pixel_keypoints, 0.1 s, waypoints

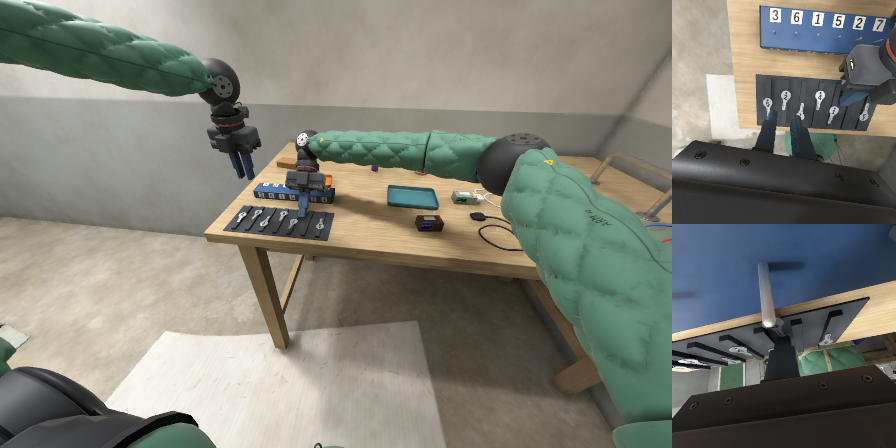R -99 -30 665, -10 99 -5, 99 9 -11, 0. L -243 -135 603, 2 75 66, 95 18 -23, 20. Camera 405, 0 -79 -62

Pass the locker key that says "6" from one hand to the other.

R470422507463481507469482507 L395355502416425501403422500
